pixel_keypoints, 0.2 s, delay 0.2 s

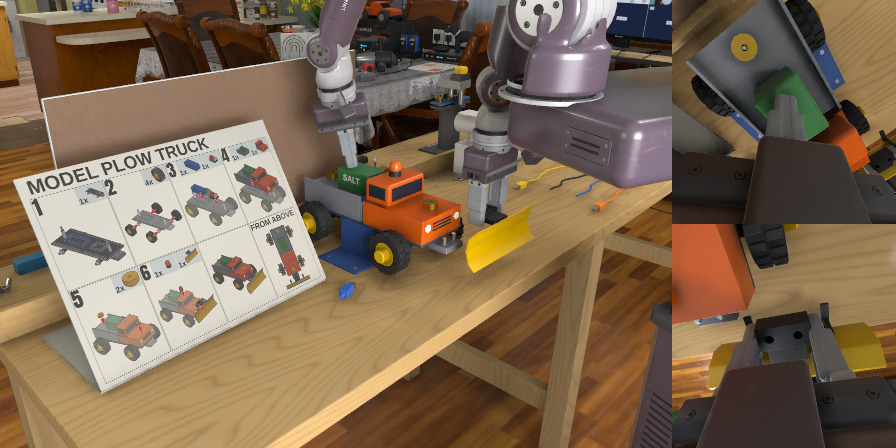R 266 -19 1086, 2 91 41, 73 -29 62, 48. L 29 -125 1178, 20 81 55, 98 -17 -10, 0. Base. Camera 1329, -2 -91 -40

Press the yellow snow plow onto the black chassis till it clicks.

R651388498636492500655479495 L502322503519407503509409503 B500500500
